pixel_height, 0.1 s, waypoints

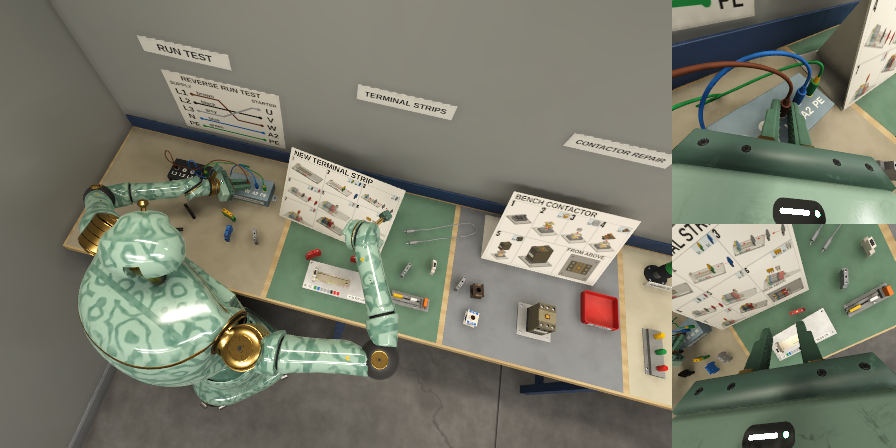R 122 1101 458, 10 93 37, 83 13 -55, 34. L -294 1342 775, 79 49 38, 43 0 -90, 12. Base. Camera 1415, 3 91 42, 100 -4 0

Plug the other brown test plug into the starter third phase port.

R361237313 L245183073499500502509 B500500500
